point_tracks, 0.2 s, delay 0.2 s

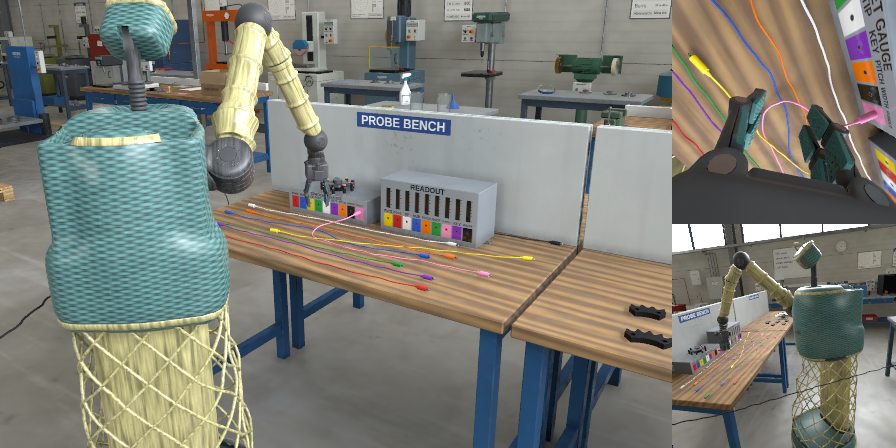R -70 -89 2315, 1 92 39, 98 -8 16, 56. Base. Camera 774, -2 -95 -32
0: (315.6, 168.6, 2.268)
1: (306.4, 200.0, 2.309)
2: (326.4, 198.5, 2.321)
base: (0.000, 0.000, 0.000)

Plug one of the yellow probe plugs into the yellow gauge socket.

0: (302.4, 169.4, 2.262)
1: (293.0, 201.6, 2.291)
2: (311.5, 198.7, 2.325)
